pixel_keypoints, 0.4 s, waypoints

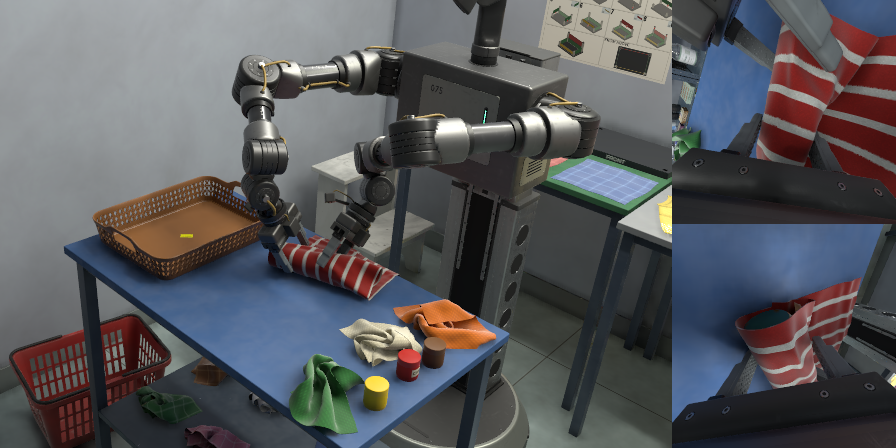R -96 72 1797, 34 71 61, 43 -70 57, 77. L -20 93 1770, -56 83 -1, 31 22 92, 59. Base. Camera 947, 7 -88 -47

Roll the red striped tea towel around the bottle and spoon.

R439490500453560504466528496 L519494500495561497486554503 B500500500
